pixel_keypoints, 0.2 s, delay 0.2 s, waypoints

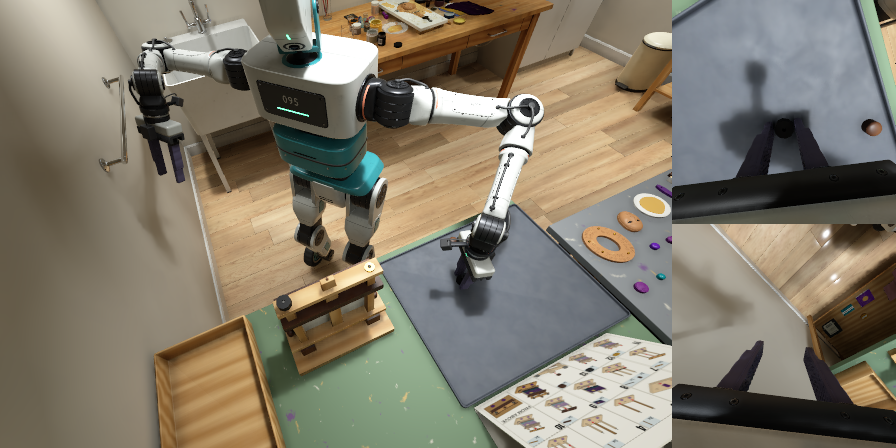R -497 -150 951, -9 80 59, 88 34 -33, 66. L 375 164 942, 8 59 81, -10 -80 59, 34. Base. Camera 906, -8 -58 -81

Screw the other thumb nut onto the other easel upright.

R326367500325418500346431500 L635549492623569488627588498 B500500500
